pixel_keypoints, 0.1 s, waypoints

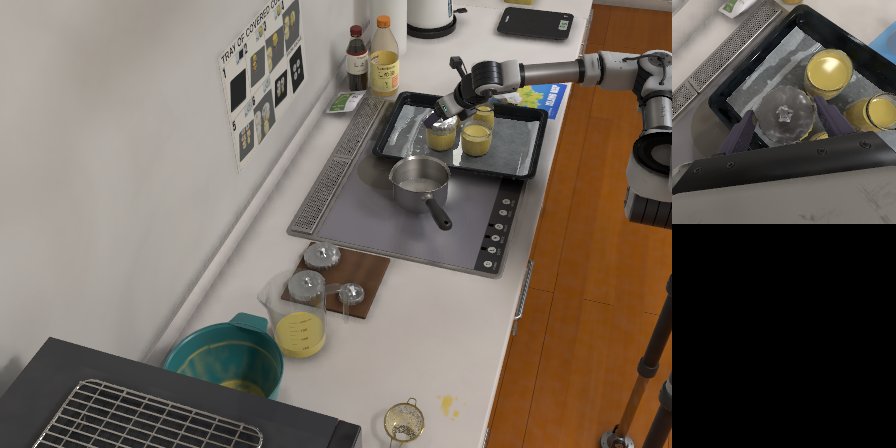R 266 -270 1893, -32 25 91, 80 -44 41, 81. Base. Camera 1196, -6 -74 -67

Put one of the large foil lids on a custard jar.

R627315504590354505617333503 B500500500
